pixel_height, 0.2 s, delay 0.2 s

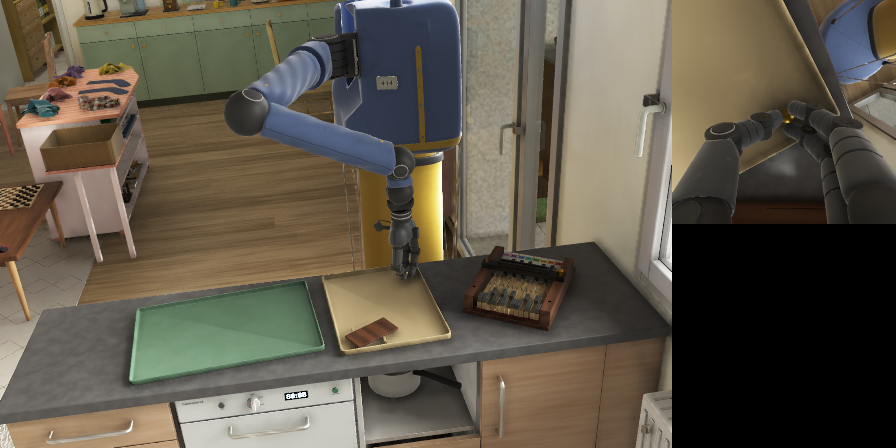R 115 1100 1818, 2 100 2, 48 -3 88, 3, tips 0 -13 176, 15 14 178, -15 11 177. Base. Camera 1131, -4 45 89, 100 8 0

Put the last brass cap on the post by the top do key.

R404262060500500500497t500505498i500495498m500498499 B500500500
